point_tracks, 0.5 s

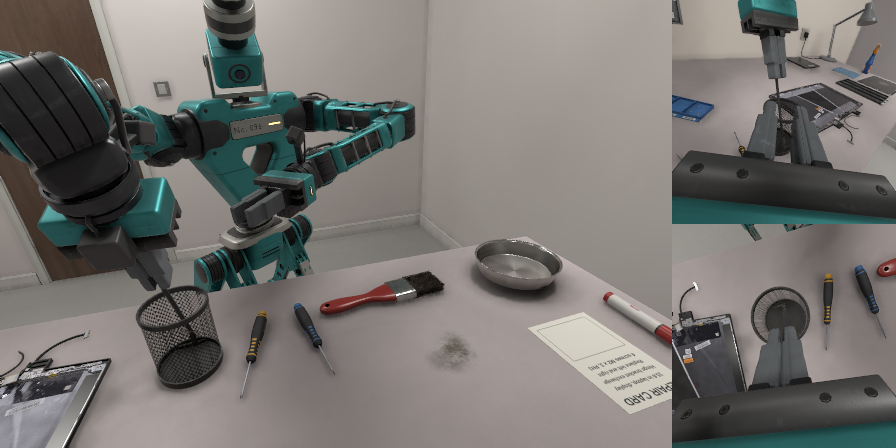R -206 58 390, -3 65 76, 98 -12 14, 5. L -137 -15 520, -50 46 -73, -86 -16 49, 20. Camera 369, -7 -91 -41
0: (105.2, 199.9, 0.299)
1: (144.3, 275.0, 0.388)
2: (166.9, 272.0, 0.391)
10: (292.0, 183.8, 0.608)
11: (236.3, 211.6, 0.530)
12: (255.3, 215.3, 0.511)

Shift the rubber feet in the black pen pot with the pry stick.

0: (106.5, 198.9, 0.301)
1: (146.9, 273.6, 0.390)
2: (165.2, 271.1, 0.393)
10: (292.1, 183.9, 0.608)
11: (236.3, 211.6, 0.530)
12: (255.4, 215.3, 0.510)
